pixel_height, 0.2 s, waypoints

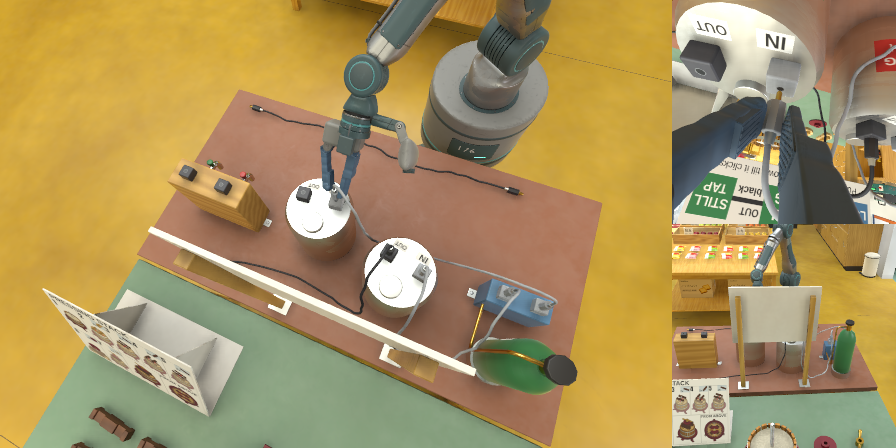R -52 703 330, -27 72 -64, 92 -1 -40, 18. Base. Camera 980, -8 94 33, 100 9 0

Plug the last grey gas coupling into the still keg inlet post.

R339191268500500500482 B500500500
